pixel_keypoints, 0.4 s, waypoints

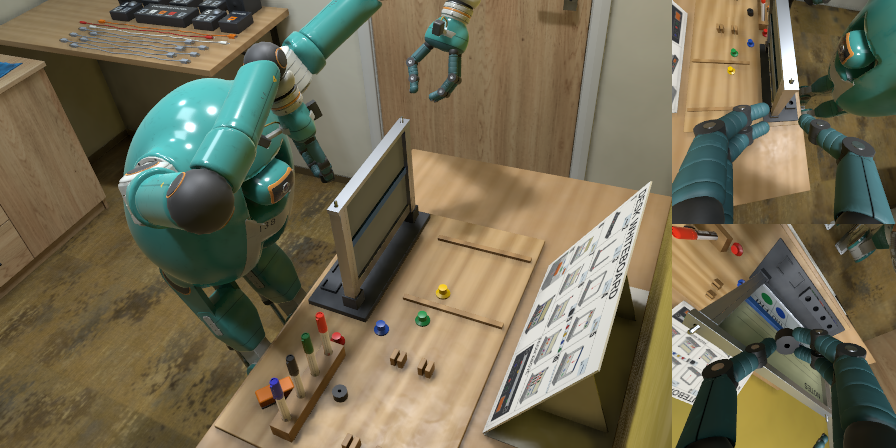R -22 -100 1182, 42 73 55, -33 -44 83, 17, tips 0 -16 145, 12 17 146, -12 19 146. L 185 -276 1288, -36 91 23, -81 -42 41, 32, tips 0 25 145, 12 -24 146, -12 -24 146. Base. Camera 980, -14 -75 -65

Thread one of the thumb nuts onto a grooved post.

R475284526511359530502359517t500514494i500489496m500488495 L611215500576292501600307499t500500500i500500500m500500500 B500500500
